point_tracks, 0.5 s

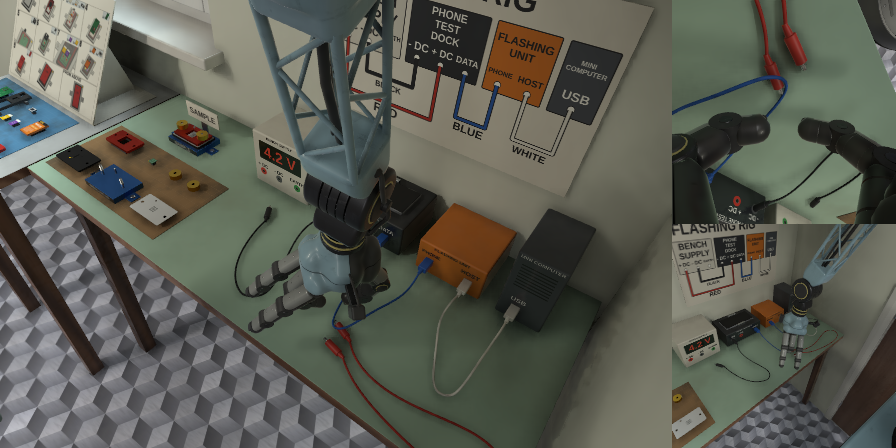R -4 124 768, -7 61 79, -98 10 -17, 24, tips 0 -25 158, 30 124 157, 0 23 160, -30 124 157. Camera 676, 3 -72 -69
0: (338.3, 259.7, 0.673)
1: (345.8, 298.6, 0.772)
2: (318.9, 302.1, 0.765)
3: (0.000, -0.025, 0.158)
4: (0.030, 0.124, 0.157)
5: (0.000, 0.023, 0.160)
6: (-0.030, 0.124, 0.157)

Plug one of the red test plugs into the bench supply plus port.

0: (345.7, 304.1, 0.641)
1: (350.4, 336.8, 0.742)
2: (324.2, 346.2, 0.728)
